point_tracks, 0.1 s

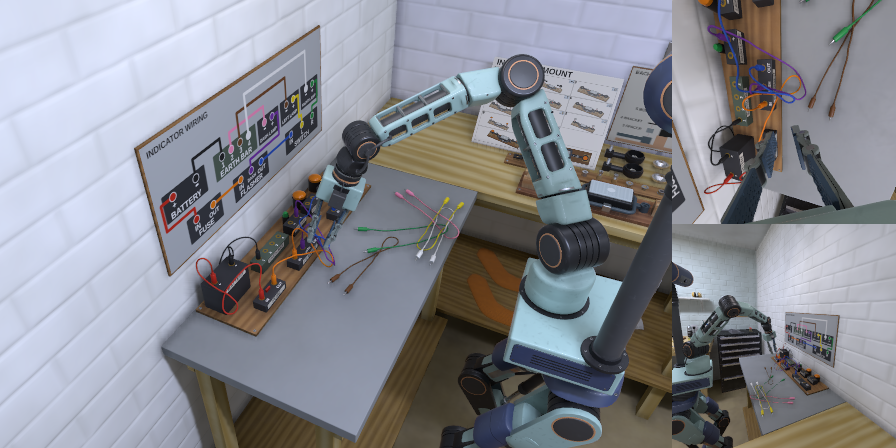R -38 31 1314, -32 73 60, 93 36 7, 28. Base. Camera 1009, 0 -77 -63
0: (335.5, 197.9, 1.242)
1: (310.1, 232.1, 1.312)
2: (328.6, 239.2, 1.315)
base: (0.000, 0.000, 0.000)

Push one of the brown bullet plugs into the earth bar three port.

0: (341.3, 200.2, 1.268)
1: (315.3, 236.1, 1.329)
2: (333.1, 244.3, 1.327)
